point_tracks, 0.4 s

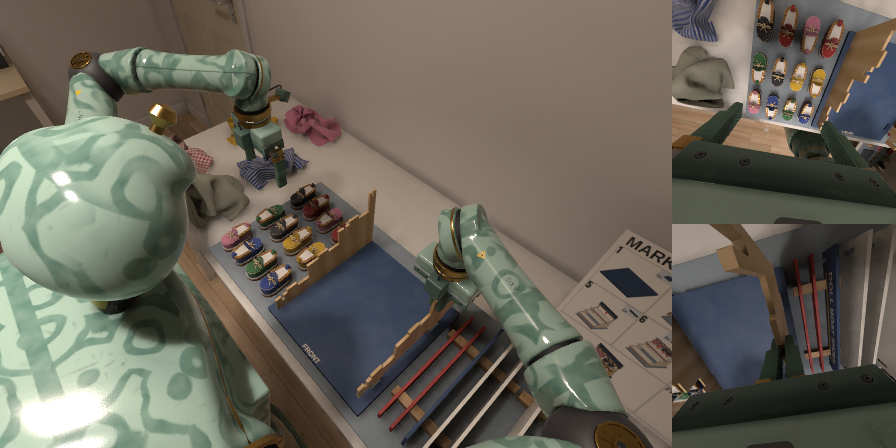R 195 149 694, 2 66 76, 66 56 -50, 6. L -155 -124 797, 2 65 76, 66 56 -50, 110. Base. Camera 799, -2 -65 -76
0: (450.9, 265.3, 0.603)
1: (431.5, 296.4, 0.700)
2: (442.4, 305.5, 0.687)
10: (254.1, 119.0, 0.706)
11: (282.0, 181.3, 0.765)
12: (248.5, 152.5, 0.829)
base: (0.000, 0.000, 0.000)

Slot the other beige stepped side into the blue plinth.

0: (449.4, 269.7, 0.613)
1: (431.6, 300.7, 0.709)
2: (439.9, 307.7, 0.699)
10: (254.2, 119.0, 0.706)
11: (282.0, 181.3, 0.765)
12: (248.5, 152.5, 0.829)
